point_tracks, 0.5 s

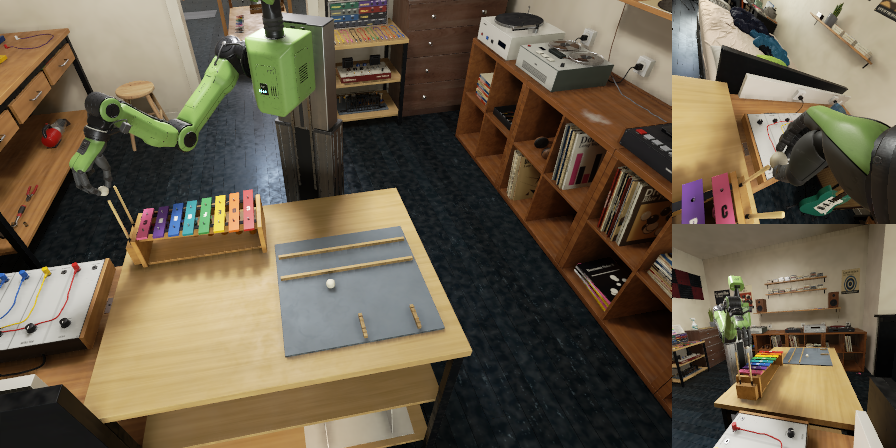R -659 -102 1142, 3 74 67, -58 56 -59, 18, tips 14 28 124, 23 62 125, 6 61 125, -10 43 56. Base. Camera 981, -3 -74 -68
0: (80.7, 149.8, 1.061)
1: (106.4, 183.2, 1.153)
2: (93.7, 190.1, 1.131)
3: (0.014, 0.028, 0.124)
4: (0.023, 0.062, 0.125)
5: (0.006, 0.061, 0.125)
6: (-0.010, 0.043, 0.056)
base: (0.000, 0.000, 0.000)

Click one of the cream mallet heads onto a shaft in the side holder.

0: (83.1, 155.0, 1.071)
1: (106.1, 188.9, 1.159)
2: (98.6, 193.1, 1.146)
3: (0.015, 0.039, 0.122)
4: (0.023, 0.057, 0.123)
5: (0.006, 0.056, 0.123)
6: (-0.010, 0.042, 0.056)
base: (0.000, 0.000, -0.001)
